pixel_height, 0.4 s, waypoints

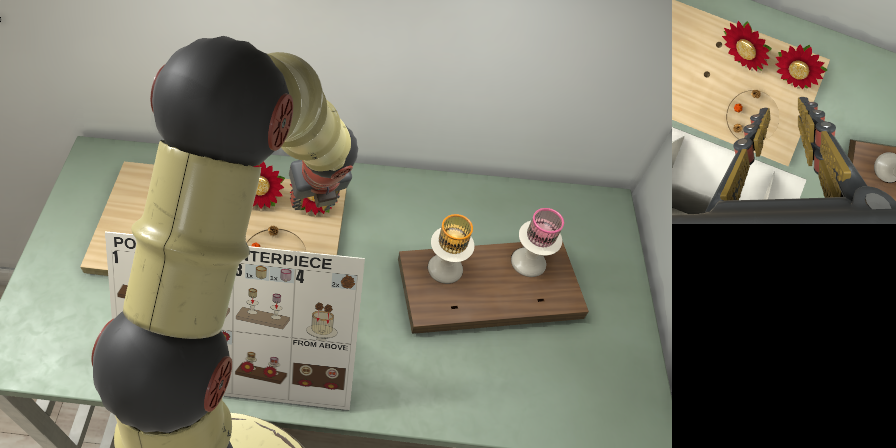R -26 952 746, -11 92 39, 96 -1 29, 38. Base. Camera 1135, 2 81 59, 100 -2 0

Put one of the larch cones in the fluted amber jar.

R275217108500482501500 B500500500
